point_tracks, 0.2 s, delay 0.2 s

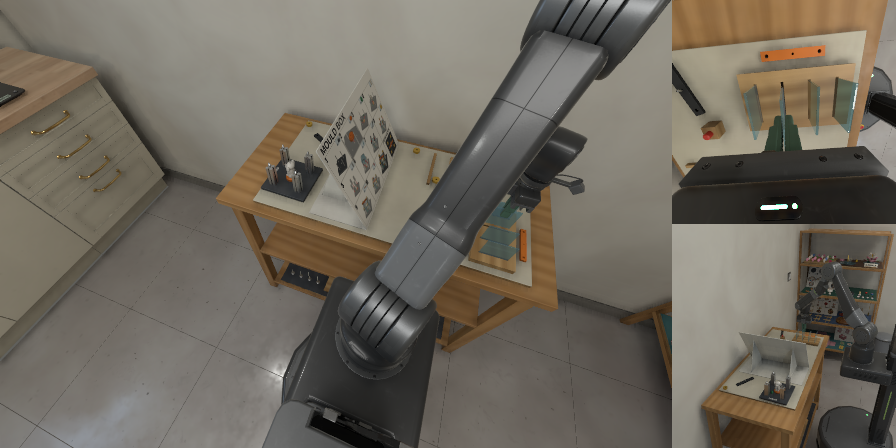R 473 -34 778, 0 57 82, -35 77 -53, 3. Base. Camera 728, 0 -57 -82
0: (529.6, 181.2, 0.679)
1: (505.0, 207.9, 0.784)
2: (504.7, 214.0, 0.772)
base: (0.000, 0.000, 0.000)

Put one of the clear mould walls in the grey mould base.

0: (509.8, 152.2, 0.639)
1: (486.6, 184.8, 0.743)
2: (486.2, 190.1, 0.732)
